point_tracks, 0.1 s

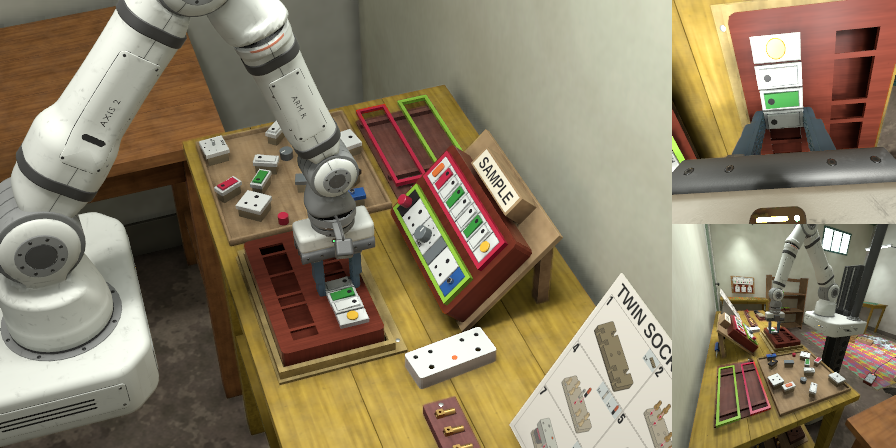R 3 88 1689, 6 76 65, -96 23 -18, 42. Base. Camera 1225, -6 -76 -65
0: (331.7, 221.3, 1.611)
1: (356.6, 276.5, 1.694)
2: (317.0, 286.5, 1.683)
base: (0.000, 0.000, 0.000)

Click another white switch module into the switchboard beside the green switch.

0: (333.1, 226.0, 1.617)
1: (354.5, 281.7, 1.700)
2: (321.3, 290.0, 1.691)
